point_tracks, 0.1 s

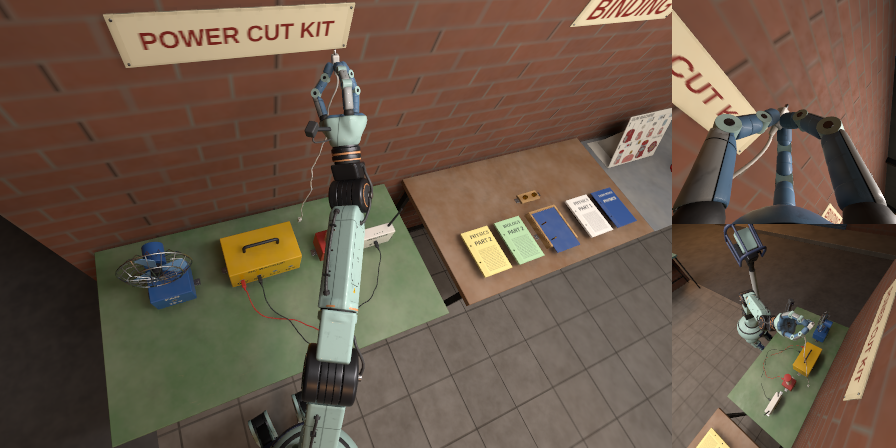R 3 -303 654, -11 -98 -19, 97 -6 -24, 5, tips 0 -14 145, 4 1 141, -11 7 145. Base. Camera 1256, 17 -46 -87
0: (343.0, 130.7, 0.676)
1: (330.4, 68.4, 0.657)
2: (342.8, 66.2, 0.651)
3: (0.000, -0.014, 0.145)
4: (0.004, 0.001, 0.141)
5: (-0.011, 0.007, 0.145)
base: (0.000, 0.000, 0.000)

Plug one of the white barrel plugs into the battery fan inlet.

0: (343.2, 130.6, 0.677)
1: (331.8, 68.1, 0.657)
2: (341.8, 66.4, 0.652)
3: (-0.002, 0.005, 0.133)
4: (0.002, -0.001, 0.140)
5: (0.007, -0.014, 0.129)
base: (-0.013, 0.002, -0.002)
